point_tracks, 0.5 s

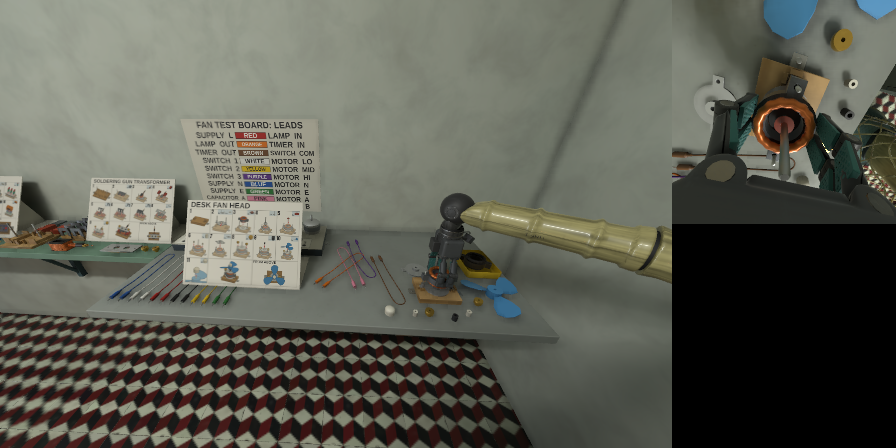R 337 162 728, 0 89 46, -6 46 -89, 74. Base. Camera 557, 0 -89 -46
0: (447.2, 241.6, 0.673)
1: (434.1, 264.0, 0.770)
2: (444.1, 282.9, 0.687)
base: (0.000, 0.000, 0.000)

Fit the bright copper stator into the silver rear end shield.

0: (446.2, 244.6, 0.677)
1: (433.7, 267.4, 0.770)
2: (442.6, 284.5, 0.696)
